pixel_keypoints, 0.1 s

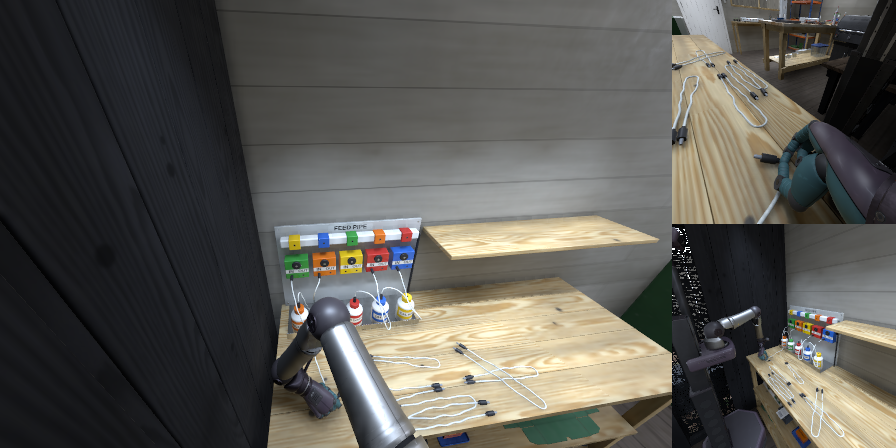R -3 618 797, 39 58 71, 67 35 -65, 0, tips 18 38 106, 20 47 107, 7 45 63, -10 43 56, -22 42 51. Base. Camera 930, 0 -88 -47

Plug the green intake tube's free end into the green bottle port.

R483755500t502520486i505482484m500500500r500500500l500500500 B500500500
